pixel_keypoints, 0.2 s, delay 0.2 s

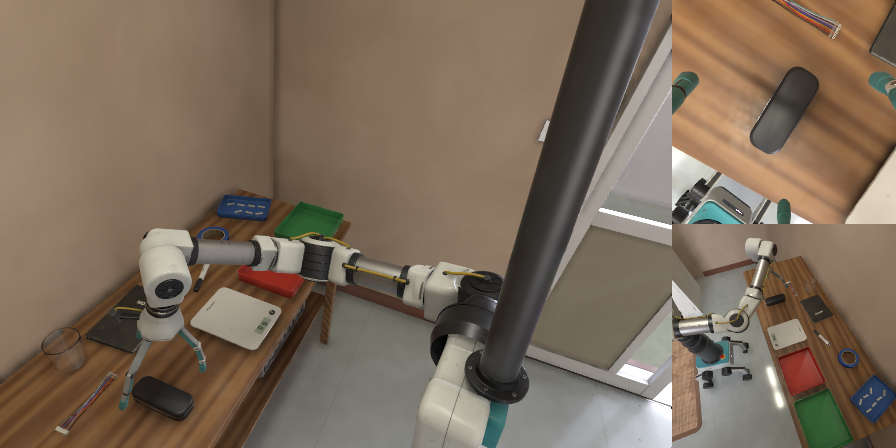R -395 316 860, -31 77 55, 31 -47 83, 175, tips 0 -96 200, 83 48 200, -83 48 200. Base. Camera 938, 10 -81 -58

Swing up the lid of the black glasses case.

R320662500288760527349653506 B500500500
